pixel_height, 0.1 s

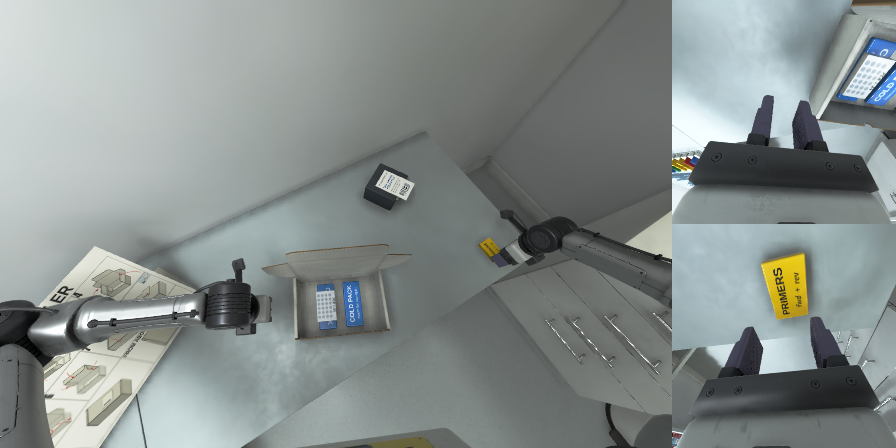R 523 727 218, -1 100 0, 86 0 50, 60. L -191 636 45, 0 100 0, 100 0 9, 27. Base. Head -6 66. Camera 789, 0 91 41, 100 0 0

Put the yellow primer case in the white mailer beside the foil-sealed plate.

R508253059500498500500 L256312153 B500500500 E501500
